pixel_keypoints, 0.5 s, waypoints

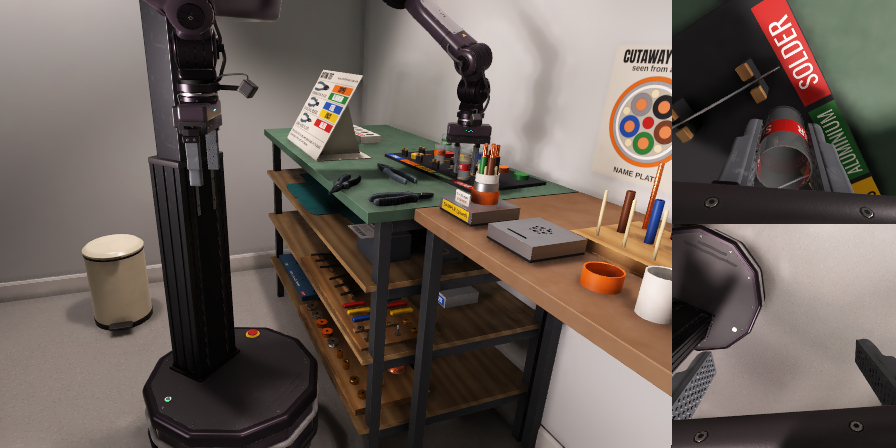R -235 -97 836, -1 94 34, 1 34 -94, 110. L 352 -152 1271, -2 94 35, -98 -8 18, 33. Base. Camera 1187, 2 -94 -35

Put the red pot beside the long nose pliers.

R363318497377407498359433498 L629320482617388481633389482 B500500500
